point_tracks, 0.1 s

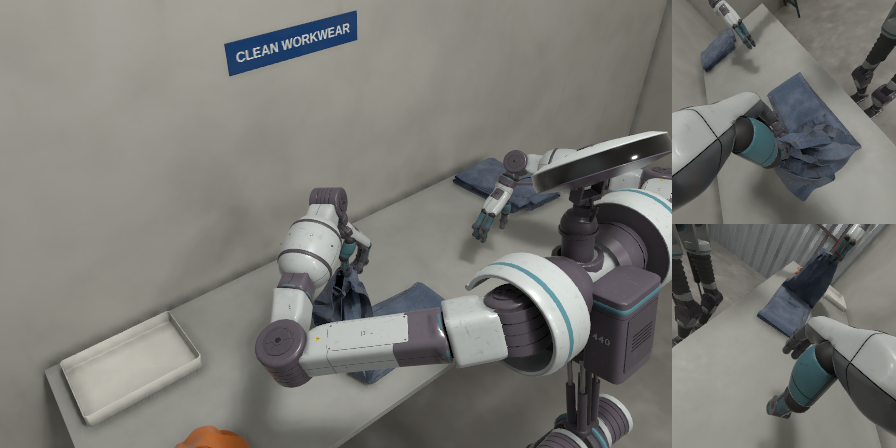R 554 24 1995, 4 81 58, -80 38 -47, 90, tips 21 3 153, 30 113 155, 6 113 154. L 34 139 1637, -22 89 40, -77 9 -63, 2, tips 23 -56 151, 30 -79 154, 6 -77 153. Base. Camera 2176, -4 -81 -58
0: (495.6, 201.6, 1.925)
1: (501.3, 224.0, 2.021)
2: (480.7, 235.8, 1.969)
3: (0.021, 0.003, 0.153)
4: (0.030, 0.113, 0.155)
5: (0.006, 0.113, 0.154)
10: (356.3, 234.4, 1.589)
11: (343.7, 271.2, 1.630)
12: (349.4, 270.2, 1.644)
13: (0.023, -0.056, 0.151)
14: (0.030, -0.079, 0.154)
15: (0.006, -0.077, 0.153)
base: (0.000, 0.000, 0.000)

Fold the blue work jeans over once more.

0: (495.7, 201.6, 1.925)
1: (501.4, 224.0, 2.021)
2: (480.9, 235.8, 1.968)
10: (368.2, 230.9, 1.612)
11: (354.0, 267.2, 1.651)
12: (359.0, 266.6, 1.663)
13: (0.026, -0.085, 0.136)
14: (0.030, -0.058, 0.146)
15: (0.006, -0.069, 0.149)
